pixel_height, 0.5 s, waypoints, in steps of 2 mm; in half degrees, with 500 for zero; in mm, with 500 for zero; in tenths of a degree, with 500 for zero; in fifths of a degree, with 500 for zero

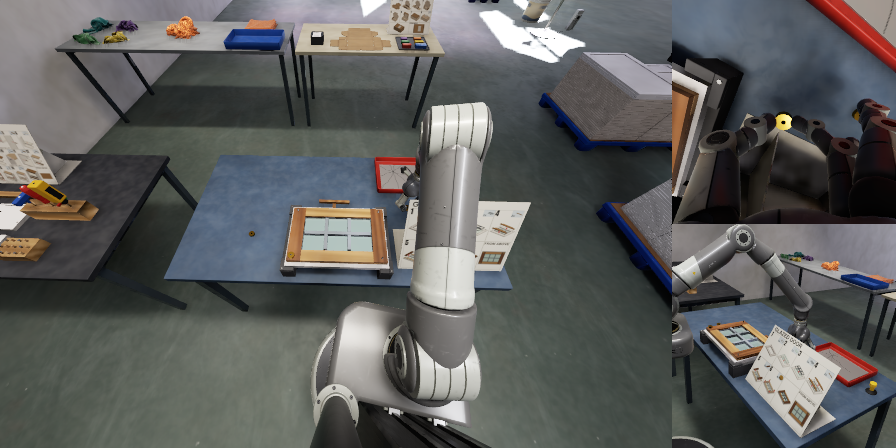R 319 783 604, 0 100 0, 90 0 43, 19, tips 0 -23 176, 30 102 173, 0 19 177, -30 102 173. Base. Head 11 57. Camera 1680, 0 84 54, 100 0 0

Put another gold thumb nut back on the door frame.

R402203461499414500485t500509497i500493503m500486495r500492503 B500500500 E500500
